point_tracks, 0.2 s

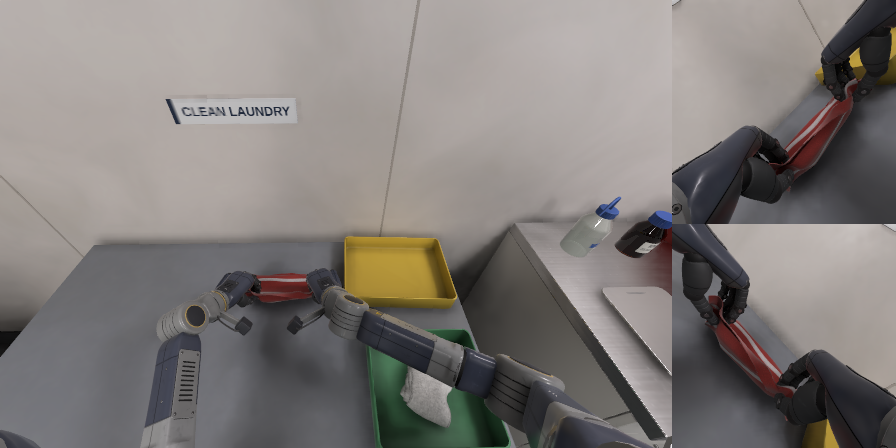R -56 193 748, -12 50 86, -37 -82 42, 1, tips 17 43 122, 21 59 125, 4 59 125, -13 55 122, -28 57 109. L -226 197 743, 9 49 87, -28 85 -45, 1, tips 17 -42 122, 21 -57 124, 4 -59 124, -13 -56 122, -28 -57 109. Base. Head 0 44. Camera 706, 0 -72 -69
0: (317.5, 278.9, 0.645)
1: (316.2, 296.2, 0.744)
2: (313.6, 289.2, 0.753)
3: (0.017, 0.043, 0.122)
4: (0.021, 0.059, 0.125)
5: (0.004, 0.059, 0.125)
6: (-0.013, 0.055, 0.122)
7: (-0.028, 0.057, 0.109)
10: (234.8, 281.4, 0.640)
11: (251.1, 298.5, 0.739)
12: (254.3, 291.1, 0.748)
13: (0.017, -0.042, 0.122)
14: (0.021, -0.057, 0.124)
15: (0.004, -0.059, 0.124)
16: (-0.013, -0.056, 0.122)
17: (-0.028, -0.057, 0.109)
base: (0.000, 0.000, 0.000)
head: (-0.001, 0.766)

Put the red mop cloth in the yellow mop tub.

0: (317.2, 273.9, 0.641)
1: (316.2, 292.7, 0.739)
2: (313.7, 286.0, 0.748)
3: (0.017, 0.051, 0.119)
4: (0.021, 0.051, 0.123)
5: (0.004, 0.055, 0.124)
6: (-0.013, 0.054, 0.122)
7: (-0.028, 0.056, 0.109)
10: (234.2, 276.6, 0.635)
11: (250.4, 294.8, 0.734)
12: (253.5, 287.8, 0.743)
13: (0.016, -0.048, 0.120)
14: (0.021, -0.052, 0.122)
15: (0.004, -0.057, 0.124)
16: (-0.013, -0.055, 0.122)
